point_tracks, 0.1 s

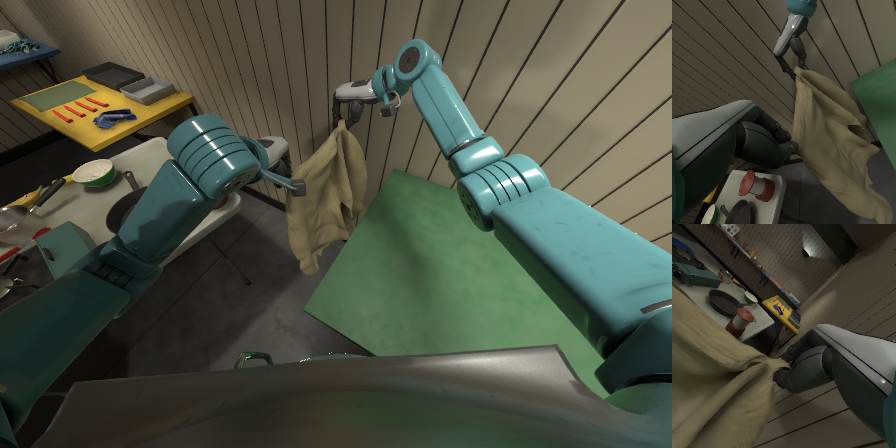R 13 -254 587, -24 46 86, -83 -56 6, 0, tips 20 41 123, 22 57 128, 3 48 124. L -108 -90 467, 1 40 92, -7 92 -39, 0, tips 24 -46 120, 22 -57 127, 5 -37 120. Base. Head -4 54. Camera 663, 0 -58 -81
0: (354.3, 80.1, 0.484)
1: (343.2, 128.0, 0.587)
2: (336.8, 123.9, 0.588)
3: (0.020, 0.041, 0.123)
4: (0.022, 0.057, 0.128)
5: (0.003, 0.048, 0.124)
10: (266.4, 136.8, 0.357)
11: (282.6, 184.0, 0.463)
12: (284.1, 175.9, 0.471)
13: (0.024, -0.046, 0.120)
14: (0.022, -0.057, 0.127)
15: (0.005, -0.037, 0.120)
base: (0.000, 0.000, 0.000)
head: (-0.067, 0.950)

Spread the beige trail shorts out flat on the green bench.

0: (353.6, 89.7, 0.501)
1: (343.0, 134.6, 0.603)
2: (336.8, 130.7, 0.605)
3: (0.019, 0.069, 0.109)
4: (0.018, 0.026, 0.113)
5: (0.005, 0.039, 0.119)
10: (269.6, 147.4, 0.374)
11: (284.4, 190.7, 0.480)
12: (285.8, 182.8, 0.488)
13: (0.019, -0.065, 0.110)
14: (0.018, -0.025, 0.113)
